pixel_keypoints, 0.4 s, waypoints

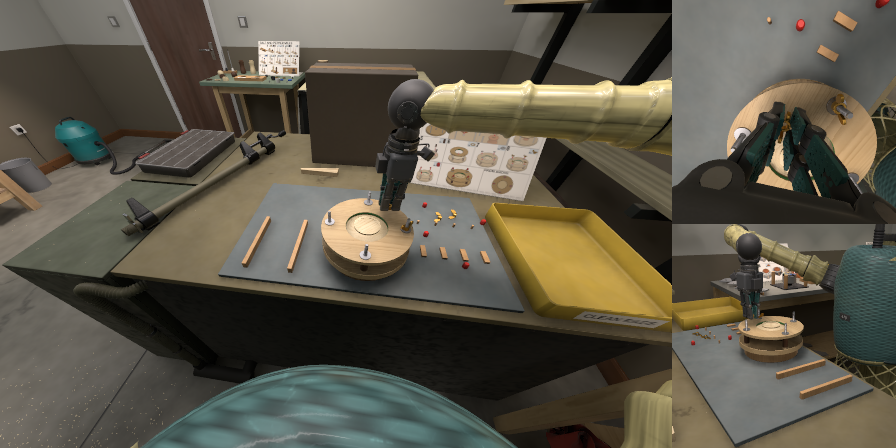R 141 -57 585, -1 72 69, 2 69 -72, 11. Camera 516, 0 -73 -69

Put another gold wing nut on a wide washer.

R530386400521454409528460421
